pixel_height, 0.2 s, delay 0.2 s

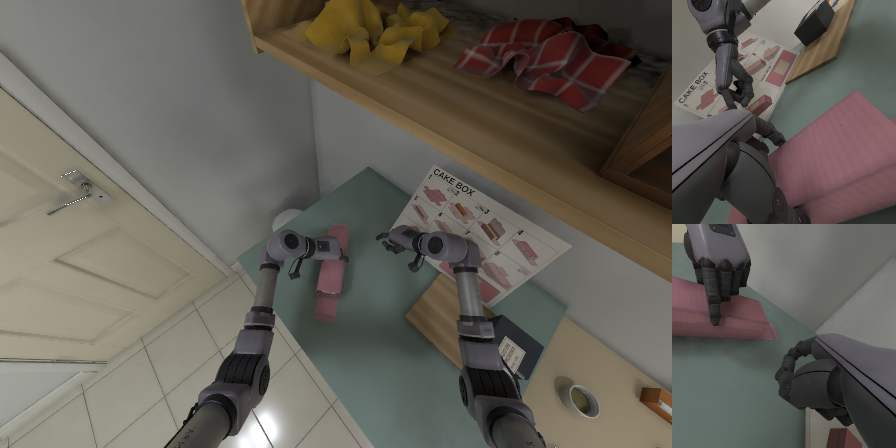R 194 695 340, -4 100 4, -59 -5 81, 0, tips 32 78 94, 26 110 121, 5 40 64, -11 37 59, -27 36 55. L -9 728 321, 15 96 22, -99 16 -5, 51, tips 13 -2 125, 25 -91 126, 5 -44 70, -11 -40 62, -27 -38 56. Base. Head 0 57. Camera 786, 0 84 54, 100 0 0

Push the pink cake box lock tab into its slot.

R391249091t500500500i500500500m500499501r500500500l500499500 L332258058479473498485t503484501i499517500m500500495r500500496l500499497 B500500500 E500500
